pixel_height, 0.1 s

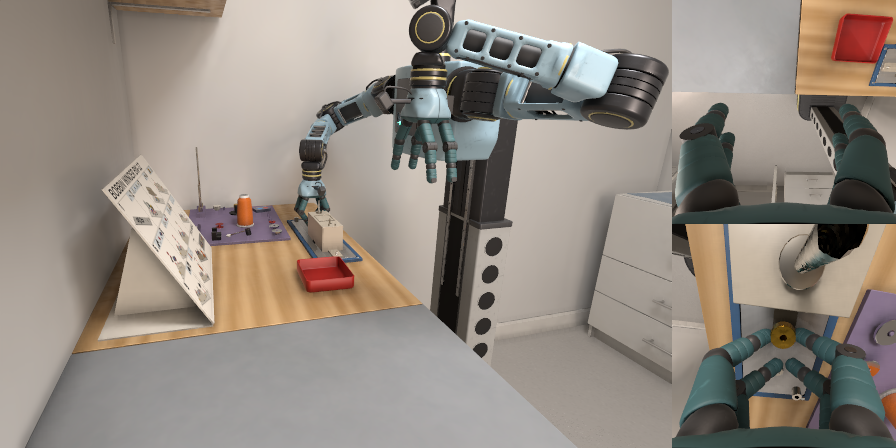R -70 372 1261, 0 100 0, -90 0 -43, 20, tips 18 -19 130, 19 17 130, -19 9 127, -19 -9 128. L 152 114 725, 0 100 0, -31 0 95, 112, tips 19 66 131, 19 -66 131, -19 -66 131, -19 66 131. Base. Camera 406, 1 29 96, 100 -2 0

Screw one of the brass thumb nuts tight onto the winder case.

R313219035500541500484t501515494i500478490m500486493r500514493 L421167292500500500500 B500500500
